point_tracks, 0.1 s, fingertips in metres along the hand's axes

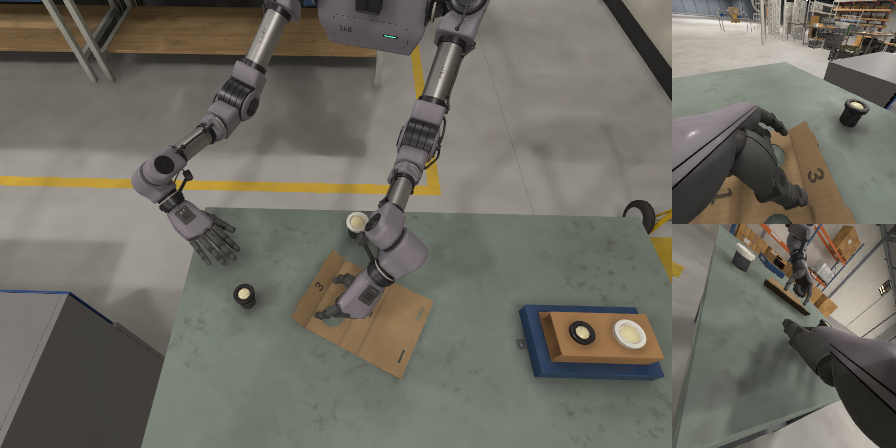R -326 49 1036, 17 65 74, 77 39 -51, 30, tips 55 104 74, 30 141 100, 5 156 99, -20 145 98, -44 120 88. L -14 172 894, -55 21 81, 37 -81 46, 54, tips 15 0 124, 25 -93 126, 5 -44 74, -11 -40 66, -27 -38 60. Base. Camera 1777, 0 -55 -83
0: (193.1, 210.9, 0.947)
1: (207.2, 237.4, 1.049)
2: (218.4, 245.1, 1.023)
3 thumb: (0.055, 0.104, 0.074)
4 index: (0.030, 0.141, 0.100)
5 middle: (0.005, 0.156, 0.099)
6 ring: (-0.020, 0.145, 0.098)
7 little: (-0.044, 0.120, 0.088)
10: (360.2, 294.6, 0.797)
11: (334.8, 283.5, 0.911)
12: (322.7, 312.3, 0.877)
13 thumb: (0.015, 0.000, 0.124)
14 index: (0.025, -0.093, 0.126)
15 middle: (0.005, -0.044, 0.074)
16 ring: (-0.011, -0.040, 0.066)
17 little: (-0.027, -0.038, 0.060)
base: (0.000, 0.000, 0.000)

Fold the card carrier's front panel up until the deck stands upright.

0: (193.8, 211.1, 0.947)
1: (207.7, 237.7, 1.049)
2: (219.0, 245.4, 1.023)
4 index: (0.030, 0.144, 0.096)
6 ring: (-0.020, 0.144, 0.097)
7 little: (-0.044, 0.122, 0.085)
10: (361.0, 294.8, 0.796)
11: (335.5, 283.7, 0.910)
12: (323.4, 312.5, 0.877)
13 thumb: (0.015, 0.001, 0.124)
14 index: (0.024, -0.093, 0.125)
16 ring: (-0.012, -0.040, 0.065)
base: (0.000, 0.051, 0.014)
